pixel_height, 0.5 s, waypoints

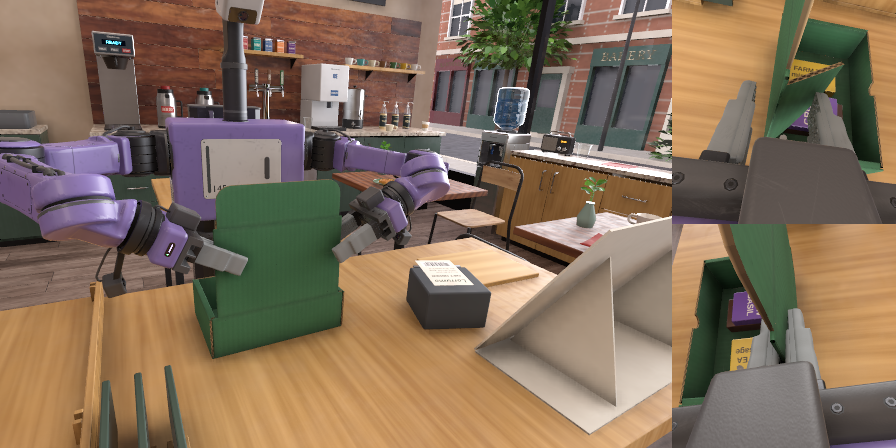R -138 245 539, 74 49 45, 52 0 -85, 9. L 9 246 623, -76 50 -41, -47 0 88, 45. Base. Camera 401, 2 31 95, 100 -5 0

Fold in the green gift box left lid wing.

R234267146500500502491 L323249153500505500455 B500500500
